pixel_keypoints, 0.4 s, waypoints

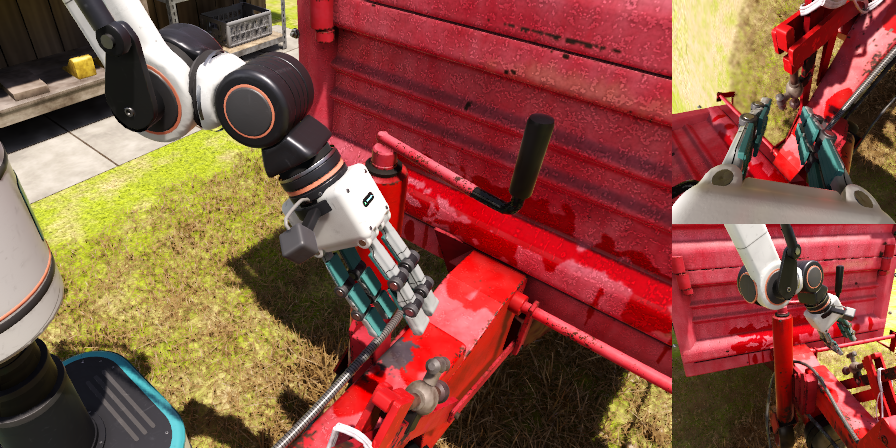R 65 88 538, 51 80 32, -71 18 68, 45. Camera 1329, 2 -78 -63

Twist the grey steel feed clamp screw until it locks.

R563524413615671475565635479
